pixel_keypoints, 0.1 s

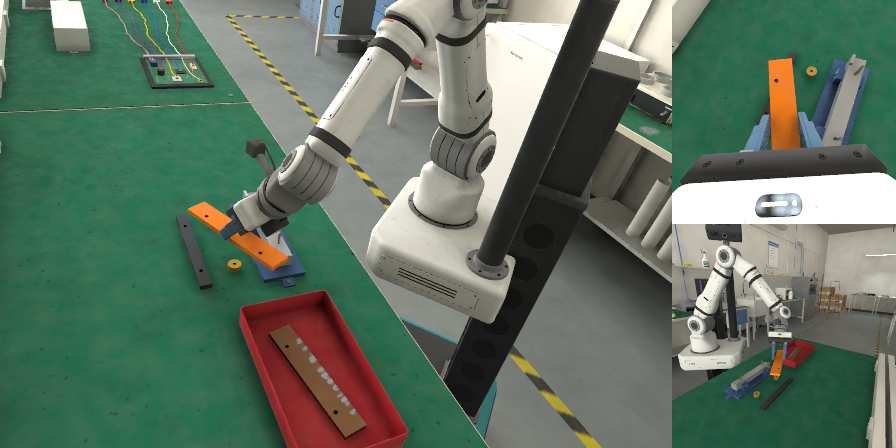R -175 6 930, -60 35 72, 62 -37 70, 39. Base. Camera 689, 15 -80 -59

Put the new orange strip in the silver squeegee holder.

R445446541415481567424477534 B500500500
